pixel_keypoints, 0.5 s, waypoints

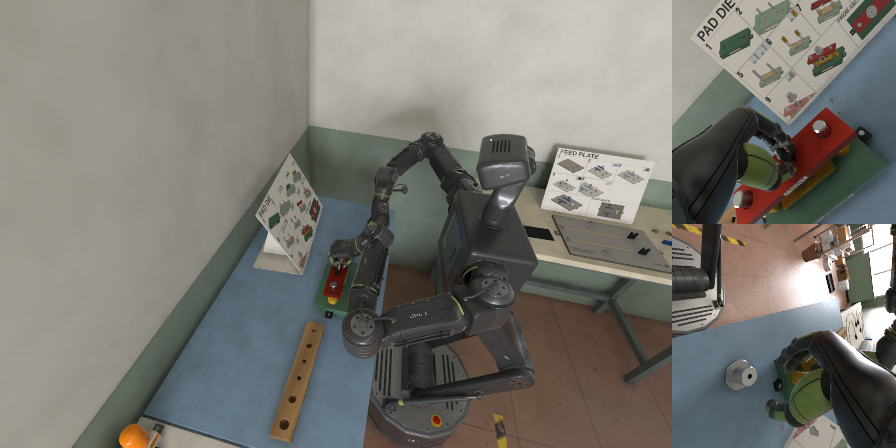R 134 31 1190, -47 65 59, 25 74 -62, 46, tips 15 16 124, 24 77 125, 7 78 125, -10 40 66, -22 39 59. L 15 135 1056, -11 74 67, 91 34 -22, 6, tips 15 -35 124, 24 -56 125, 6 -56 125, -10 -43 56, -22 -42 51. Base. Camera 1758, 6 -75 -66

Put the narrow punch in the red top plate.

R545483508530508513535526511t500500500i500500500m500500500r500500499l500500499 L508519499508559498499553500t500502500i500498500m500498500r500500500l500500500 B500500500
